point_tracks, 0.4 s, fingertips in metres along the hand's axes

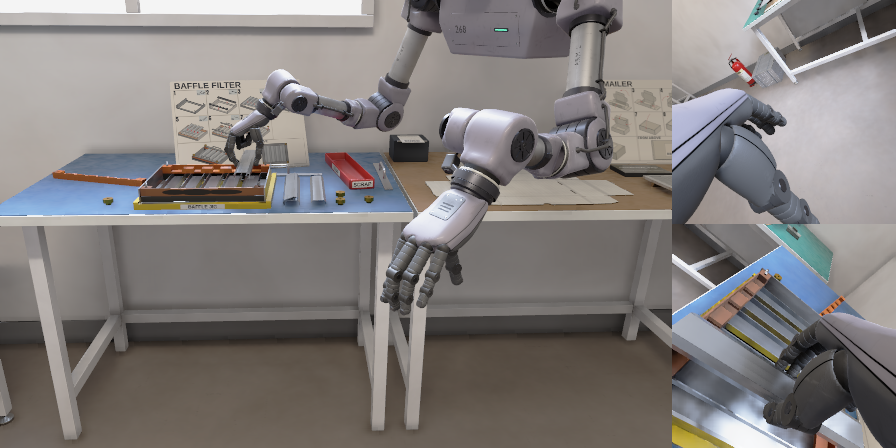R -244 -171 1494, -1 94 35, -100 0 -5, 35, tips 15 21 125, 23 71 126, 5 71 125, -12 41 58, -27 38 53. L 122 86 756, -1 94 34, 84 -18 51, 96, tips 15 12 123, 26 -105 124, 5 -106 125, -16 -106 122, -40 -102 103. Base. Camera 1225, 1 -94 -34
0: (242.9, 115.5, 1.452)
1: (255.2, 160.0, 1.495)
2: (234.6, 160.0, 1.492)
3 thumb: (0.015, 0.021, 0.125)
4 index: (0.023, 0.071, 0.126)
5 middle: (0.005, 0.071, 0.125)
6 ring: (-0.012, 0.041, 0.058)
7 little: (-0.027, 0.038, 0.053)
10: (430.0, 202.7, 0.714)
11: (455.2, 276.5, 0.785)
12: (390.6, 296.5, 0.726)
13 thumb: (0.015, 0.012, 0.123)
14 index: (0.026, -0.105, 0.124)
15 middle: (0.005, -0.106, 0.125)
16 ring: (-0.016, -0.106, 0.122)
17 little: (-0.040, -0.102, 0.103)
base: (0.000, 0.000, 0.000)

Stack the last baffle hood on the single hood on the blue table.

0: (277.1, 113.9, 1.458)
1: (285.8, 158.3, 1.500)
2: (270.9, 158.4, 1.498)
3 thumb: (0.016, 0.034, 0.122)
4 index: (0.022, 0.064, 0.124)
5 middle: (0.005, 0.065, 0.124)
6 ring: (-0.011, 0.041, 0.057)
7 little: (-0.027, 0.039, 0.051)
10: (430.5, 202.8, 0.715)
11: (455.7, 276.6, 0.785)
12: (391.2, 296.6, 0.726)
